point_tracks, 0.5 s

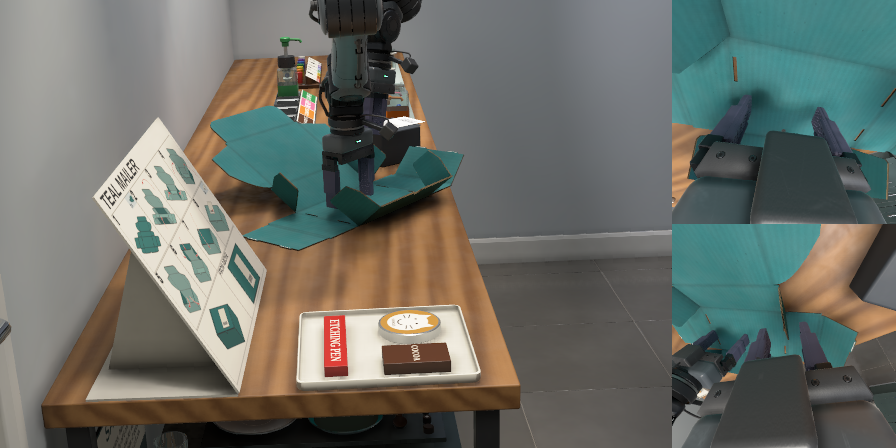R 70 -195 2134, -8 99 12, 52 -6 86, 44. L 27 -55 1979, 5 95 32, 64 -27 71, 88. Base. Camera 607, -5 -95 -32
0: (374.5, 68.3, 2.120)
1: (361.6, 127.1, 2.106)
2: (376.7, 127.7, 2.161)
10: (346.4, 132.3, 1.941)
11: (366.9, 186.8, 2.018)
12: (330.8, 201.3, 1.941)
base: (0.000, 0.000, 0.000)

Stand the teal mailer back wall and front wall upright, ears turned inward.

0: (371.9, 86.1, 2.124)
1: (359.5, 145.0, 2.111)
2: (374.7, 145.0, 2.166)
10: (346.3, 132.2, 1.942)
11: (366.8, 186.7, 2.019)
12: (330.6, 201.1, 1.941)
